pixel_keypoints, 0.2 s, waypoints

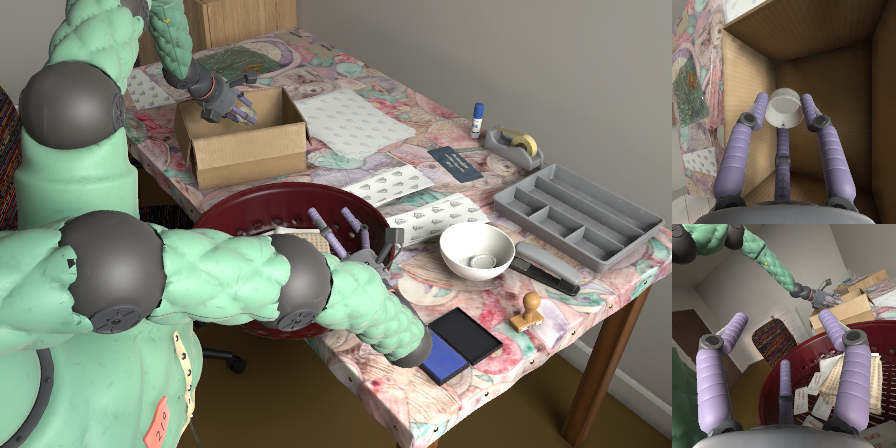R -26 -3 1062, -54 -74 39, 82 -36 45, 86. L -223 -270 1574, 43 23 87, 64 60 -47, 43. Camera 886, 1 -79 -61

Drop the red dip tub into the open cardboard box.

R523581500455513500508480500 L390345547423379545410362542
